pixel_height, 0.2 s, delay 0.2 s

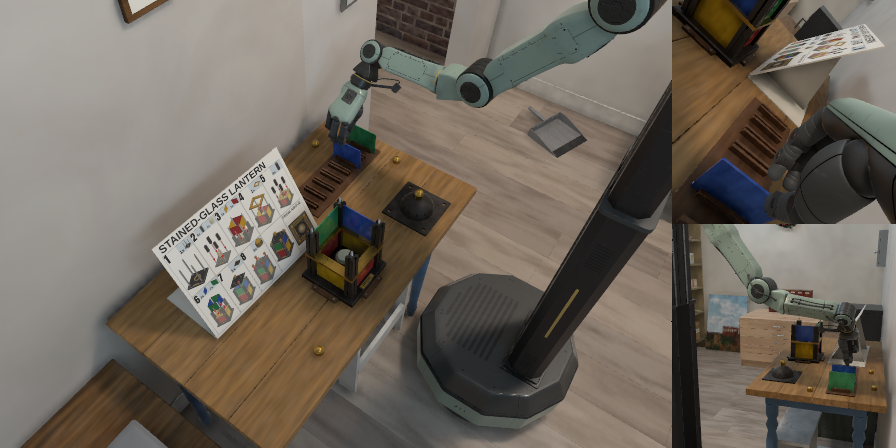R 28 1170 1246, -15 99 3, -58 -6 -81, 12, tips 20 41 149, 30 71 150, 8 71 150, -14 49 80. Base. Camera 1285, 0 79 61, 100 -1 0

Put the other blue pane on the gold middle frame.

R344140102500500499501t500500500i500500500m500500500r500500500 B500500500
